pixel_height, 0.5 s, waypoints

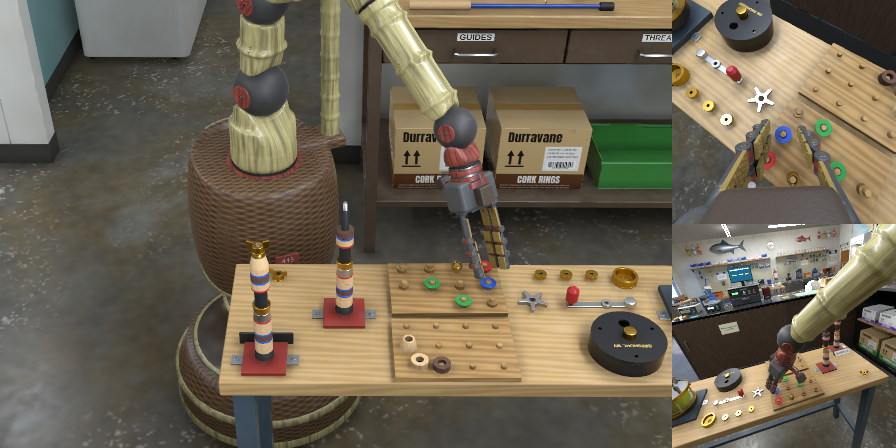R 302 1084 1356, 27 90 -36, -80 0 -60, 43. Base. Camera 1153, 0 59 81, 100 0 0

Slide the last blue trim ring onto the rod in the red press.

R488274041500500500500 B500500500
